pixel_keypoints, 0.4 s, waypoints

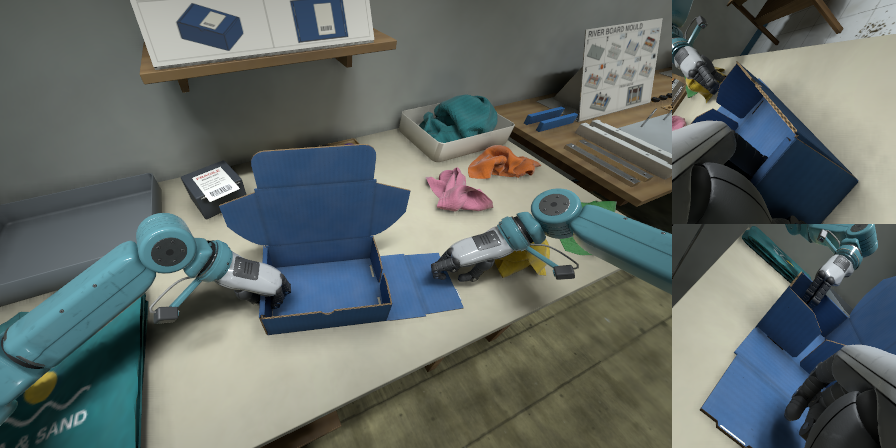R 236 115 594, -20 67 71, -98 -10 -18, 17, tips 17 25 106, 17 69 107, 6 44 74. L -129 149 544, 0 60 80, -100 5 -5, 3, tips 14 -37 124, 20 -55 125, 3 -55 125. Base. Head 0 47. Camera 1327, 0 -68 -73

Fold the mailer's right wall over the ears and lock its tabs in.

R635536526613589523596587521t500500500i500500500m501500500 L418572503427616502436615502t501471487i499520490m501508496 B500500500 E500498
